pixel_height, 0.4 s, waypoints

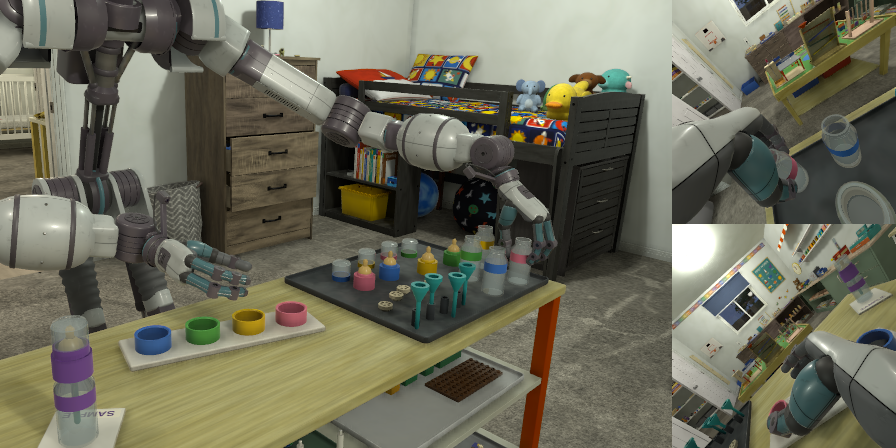R -164 405 1073, 97 24 9, 9 0 -100, 72, tips 21 12 153, 30 104 155, 6 104 154. L 453 431 1348, 0 100 0, -73 0 69, 41, tips 22 -26 153, 30 -86 154, 6 -88 154. Base. Camera 509, 1 27 96, 100 -4 0

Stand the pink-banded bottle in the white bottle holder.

R239273105500500500501t500500500i500500500m500500500 L520235121500501500485t502476495i500515496m500509498 B499500500
